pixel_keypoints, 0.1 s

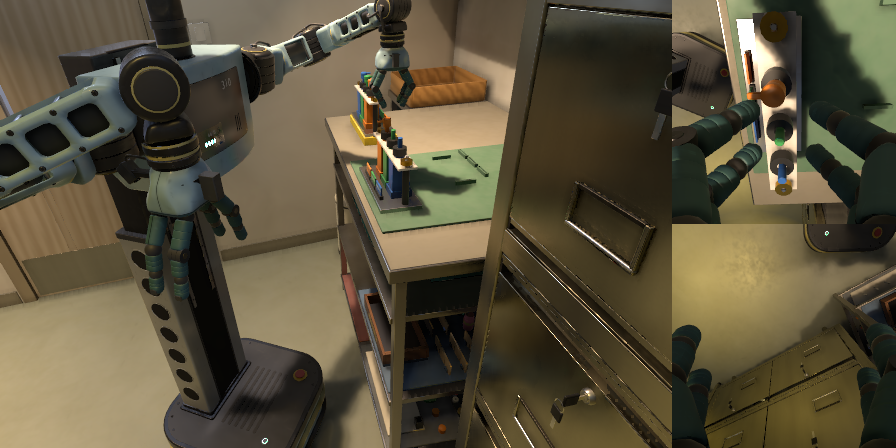R -177 41 546, 6 85 52, 36 -51 79, 112, tips 19 -66 131, 19 66 131, -19 66 131, -19 -66 131. L 147 -327 1095, 6 85 52, 99 -10 5, 33, tips 18 25 131, 19 -24 131, -19 -25 131, -19 25 131. Base. Camera 1402, -6 -85 -52

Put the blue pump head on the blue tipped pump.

R343419502333590502394506502 L555242502565313502542316501t500500500i500500501m500499500r500500500 B493518463
